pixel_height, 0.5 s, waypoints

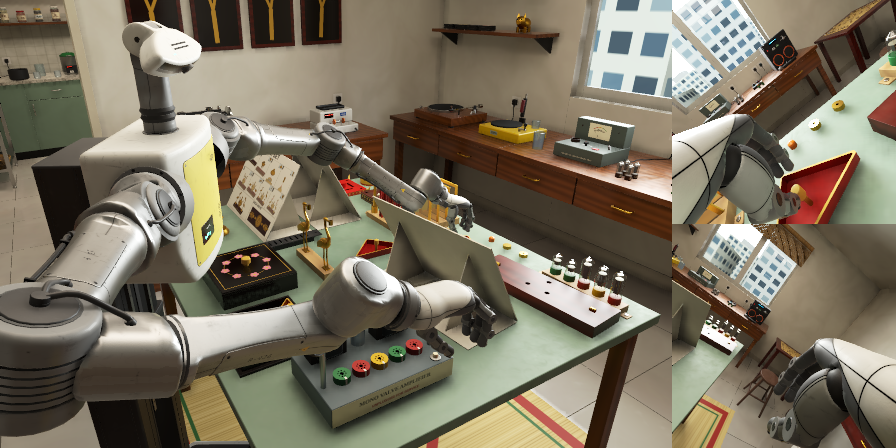R 178 473 618, 38 91 18, 83 -42 37, 27, tips 15 29 134, 25 72 136, 6 72 135, -11 73 131. L 408 714 1525, 16 98 7, -90 17 -40, 27, tips 15 -29 135, 25 -72 136, 7 -72 135, -11 -73 131. Base. Camera 784, -1 41 91, 100 2 0

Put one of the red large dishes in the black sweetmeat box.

R457338312500500500501t500500500 L459235045t500500500i500500500 B500500500
